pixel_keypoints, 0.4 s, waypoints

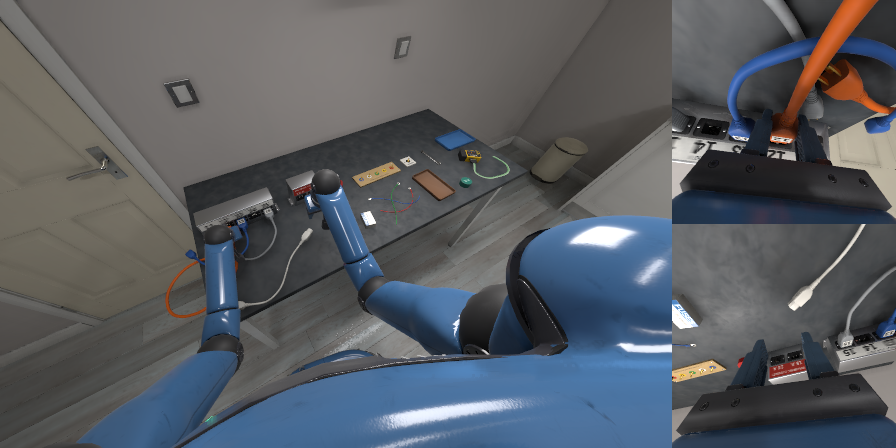R -65 -42 801, -17 29 94, -92 29 -26, 49. L -411 51 877, -29 5 96, -88 39 -28, 33. Camera 779, 0 -59 -80

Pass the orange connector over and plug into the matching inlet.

R485461501 L389517500392520505398517494
